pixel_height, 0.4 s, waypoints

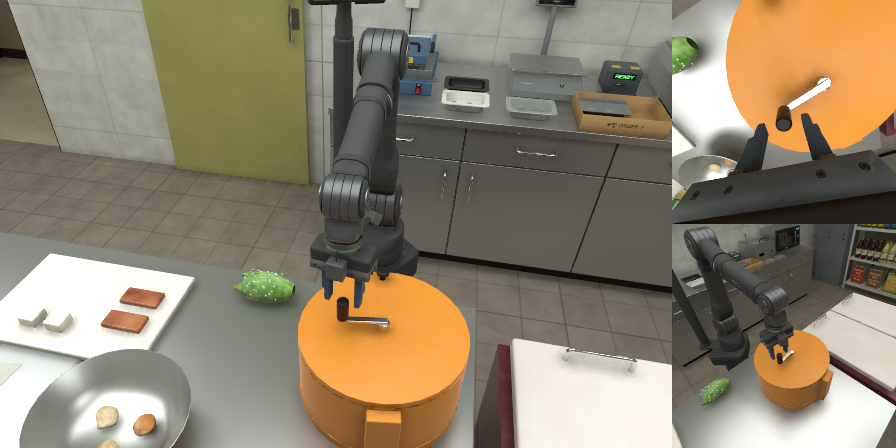R 14 689 691, 0 100 0, 92 0 -38, 48. Camera 951, 0 60 80, 100 0 0

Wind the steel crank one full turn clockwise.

R342310224500500500460
